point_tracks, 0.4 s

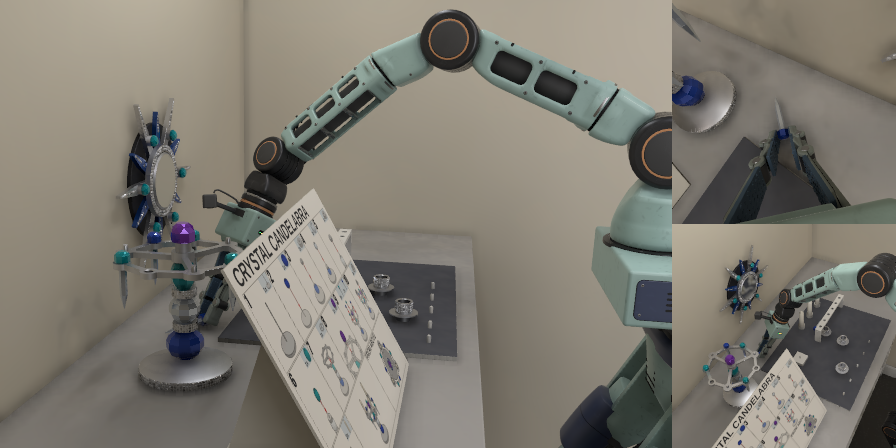R -213 145 1270, -41 91 -10, -62 -19 76, 18. Base. Camera 1268, 2 -97 -23
0: (238.8, 244.2, 1.282)
1: (214.5, 312.2, 1.255)
2: (203.4, 305.8, 1.284)
base: (0.000, 0.000, 0.000)

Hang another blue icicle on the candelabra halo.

0: (238.6, 224.5, 1.274)
1: (213.4, 292.0, 1.249)
2: (203.8, 286.9, 1.274)
